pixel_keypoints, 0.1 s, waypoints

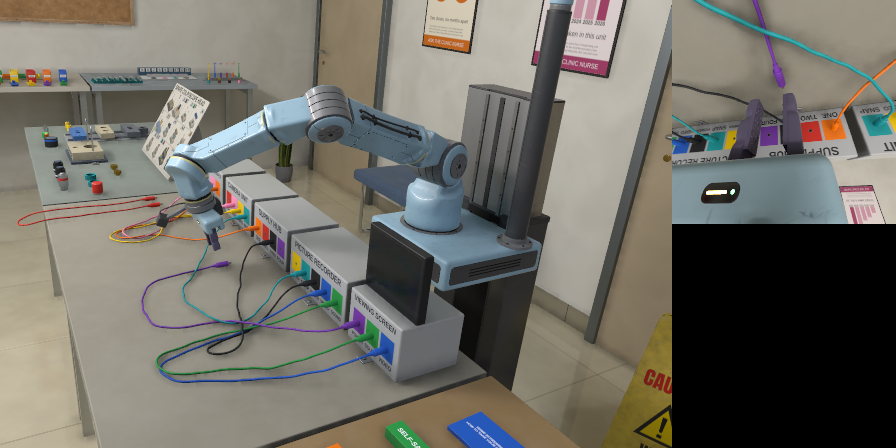R -295 39 1367, 15 86 48, -52 -35 78, 24. Base. Camera 630, 7 -93 -37

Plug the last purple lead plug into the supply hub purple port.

R365465508 B500499500
